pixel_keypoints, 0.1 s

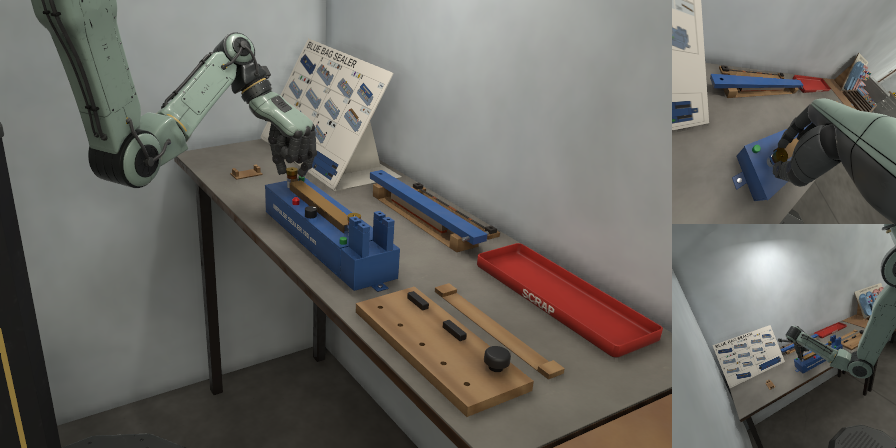R -92 -119 1541, -2 90 44, 90 21 -39, 12, tips 15 34 149, 24 77 150, 8 54 76, -13 52 67. Base. Camera 671, 2 -90 -43

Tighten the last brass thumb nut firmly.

R455334500447414497464416503t503495499i498504500m500499507r500499506 B500500500
